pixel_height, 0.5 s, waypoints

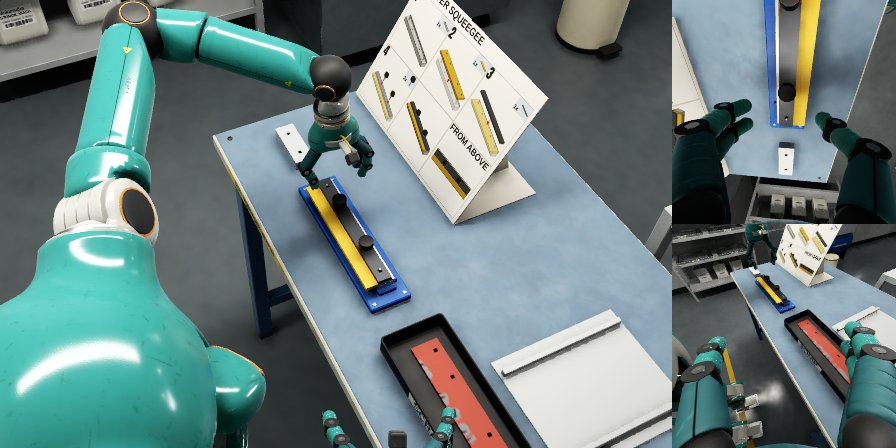R 70 878 401, 5 45 89, 100 -2 -4, 126, tips 0 -75 146, 12 74 147, -12 74 147. L 7 993 932, 6 100 7, -92 8 -39, 70, tips 0 44 145, 12 -43 147, -12 -43 147. Base. Camera 1120, 0 77 63, 100 -1 0

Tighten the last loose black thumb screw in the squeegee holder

R388422242 L334143176535500472501t500500500i500500499m500499500
